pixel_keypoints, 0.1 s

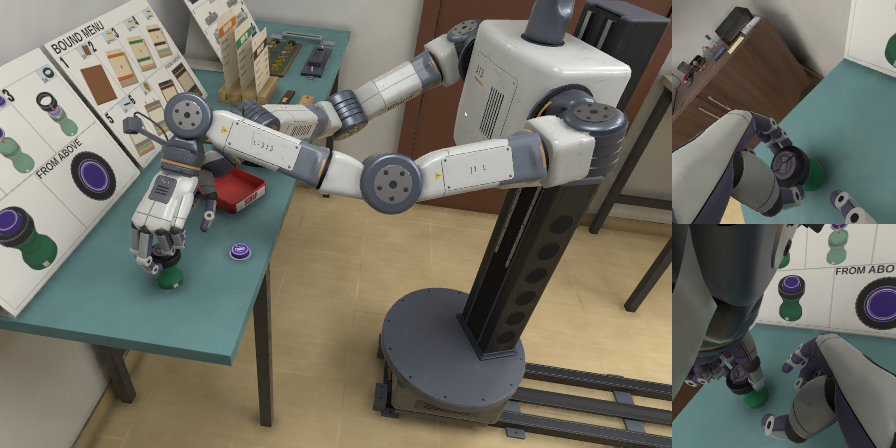R -266 -2 806, -7 99 -15, -100 -7 -2, 37, tips 15 11 124, 15 82 126, 6 43 74, -10 40 66, -21 39 59. L -282 46 755, -7 77 63, 33 -58 74, 45, tips 15 -17 124, 24 -76 125, 6 -76 125, -10 -40 62, -21 -39 55. Base. Camera 599, 7 -77 -63

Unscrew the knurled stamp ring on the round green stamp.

R356399500365499500330496500t500500500i500500500m500500500r499500500l500500500 L312438485336515480317544494t501482497i499510499m500509498r500500497l500500498
